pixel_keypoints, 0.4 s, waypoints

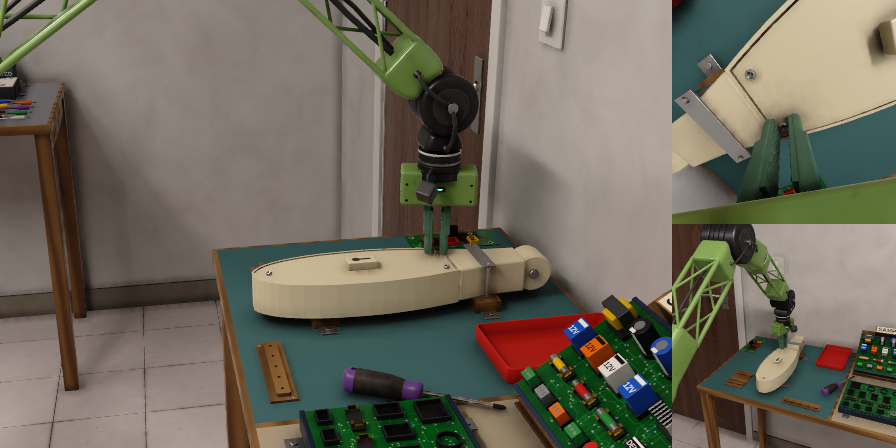R 152 47 1403, 0 93 36, -100 -2 6, 12. Base. Camera 1414, 0 -93 -36

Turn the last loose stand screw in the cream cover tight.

R605432502 B500500500
